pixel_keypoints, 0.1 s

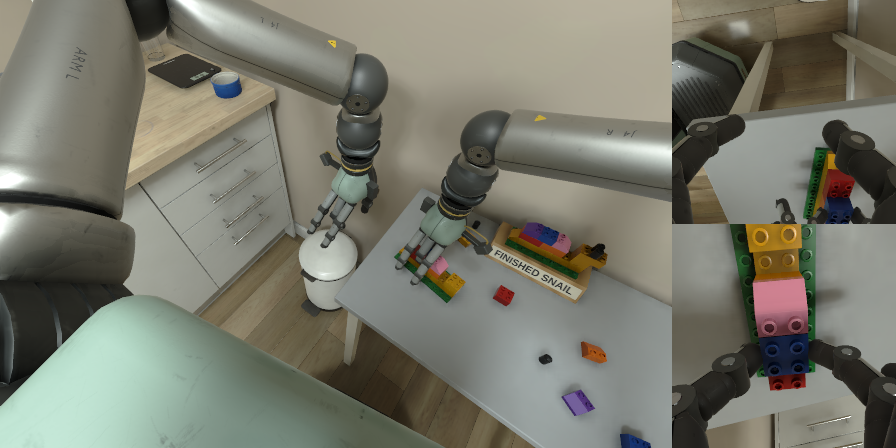R 212 64 650, -4 63 78, -75 50 -44, 28, tips 0 -23 145, 23 81 144, 0 22 147, -23 77 145. L 40 -19 652, 1 61 79, 76 -52 39, 53, tips 0 36 145, 23 -102 129, 0 -34 146, -23 -103 129. Base. Camera 625, 0 -60 -80

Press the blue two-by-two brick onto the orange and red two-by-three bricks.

R610489498597532496587547500t500500499i500500500m500499499r500500500 L519428500529473502503499498t500501500i500501501m500499500r500500500 B500500500
